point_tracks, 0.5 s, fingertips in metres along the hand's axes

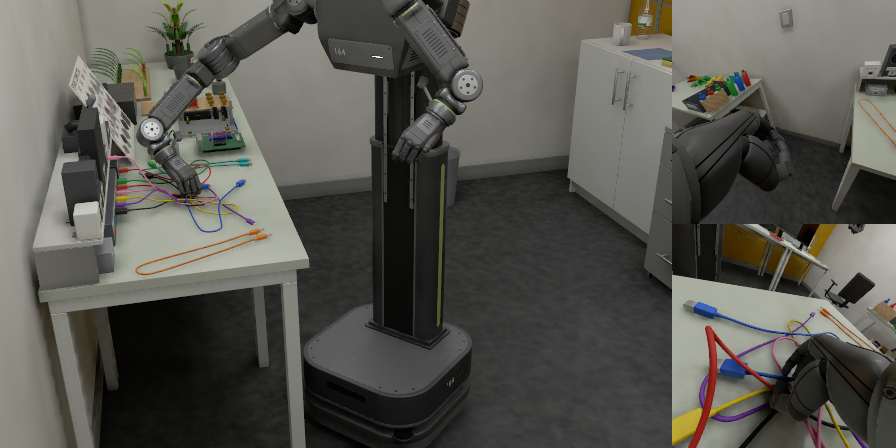R -395 -82 2188, 16 83 54, 74 26 -62, 4, tips 15 27 90, 15 51 92, 5 37 62, -8 34 56, -18 33 50. L 131 -134 1663, -40 69 60, 52 -37 77, 0, tips 14 -36 90, 16 -46 92, 5 -37 57, -8 -35 51, -18 -34 46. Base. Camera 827, -3 -91 -41
0: (180.4, 155.3, 2.123)
1: (189.2, 192.2, 2.195)
2: (194.6, 194.3, 2.181)
3 thumb: (0.015, 0.027, 0.090)
4 index: (0.015, 0.051, 0.092)
5 middle: (0.005, 0.037, 0.062)
6 ring: (-0.008, 0.034, 0.056)
7 little: (-0.018, 0.033, 0.050)
10: (424.3, 114.9, 1.590)
11: (399.7, 157.7, 1.670)
12: (395.3, 160.6, 1.655)
13 thumb: (0.014, -0.036, 0.090)
14 index: (0.016, -0.046, 0.092)
15 middle: (0.005, -0.037, 0.057)
16 ring: (-0.008, -0.035, 0.051)
17 little: (-0.018, -0.034, 0.046)
base: (0.000, 0.000, 0.000)

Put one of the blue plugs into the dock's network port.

0: (181.9, 154.9, 2.119)
1: (191.9, 192.1, 2.189)
2: (196.0, 194.0, 2.176)
3 thumb: (0.015, 0.035, 0.091)
4 index: (0.017, 0.041, 0.091)
5 middle: (0.005, 0.037, 0.063)
6 ring: (-0.008, 0.033, 0.055)
10: (424.2, 114.9, 1.590)
11: (399.6, 157.7, 1.670)
12: (395.2, 160.6, 1.655)
13 thumb: (0.015, -0.038, 0.089)
14 index: (0.017, -0.044, 0.091)
